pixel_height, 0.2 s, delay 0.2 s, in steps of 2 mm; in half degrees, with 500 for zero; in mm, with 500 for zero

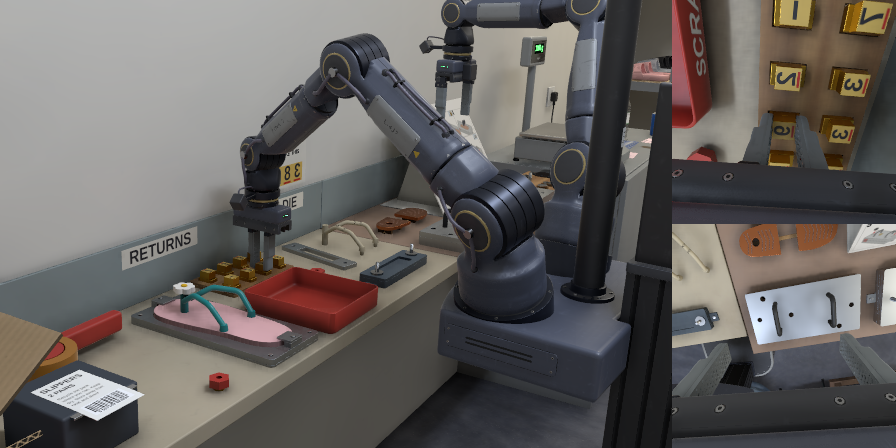R 281 249 1867, 0 100 0, 59 0 81, 110. L -130 519 1530, 0 100 0, -86 0 52, 22. Camera 1351, 1 27 96, 100 -4 0

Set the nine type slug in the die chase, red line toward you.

R452111551500500500500 L261257421500501500478
